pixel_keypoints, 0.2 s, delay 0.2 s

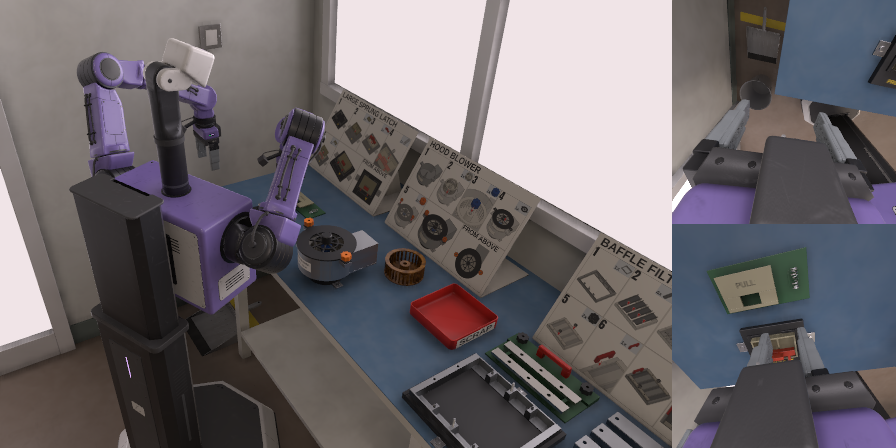R -142 -94 1773, -4 84 55, 57 47 -68, 38. L -417 -210 1853, -4 83 55, 56 48 -68, 94. Base. Camera 983, 4 -83 -55

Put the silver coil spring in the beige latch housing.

R476411515470455514481467515 L369352500 B500500500
